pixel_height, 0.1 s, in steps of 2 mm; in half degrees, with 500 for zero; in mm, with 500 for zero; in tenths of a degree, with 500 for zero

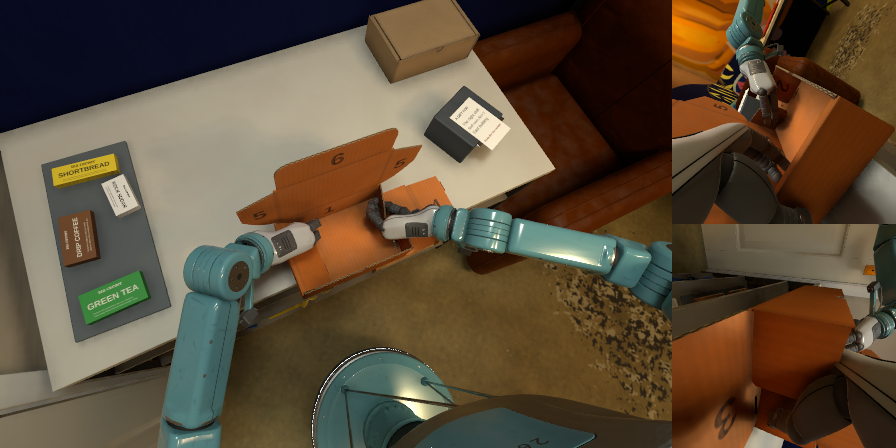R 144 675 269, -34 59 73, -91 0 -42, 0, tips 15 40 123, 21 52 125, 4 51 124. L -33 657 187, -7 93 35, -91 8 -41, 45, tips 15 -18 124, 21 -79 125, 4 -75 125. Base. Camera 1454, 8 95 32, 100 -8 0

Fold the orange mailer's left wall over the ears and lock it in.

R378206388499500500501t503534481i498474485m501488492 L290241391495500517485t502485497i500510499m501503500 B500500500
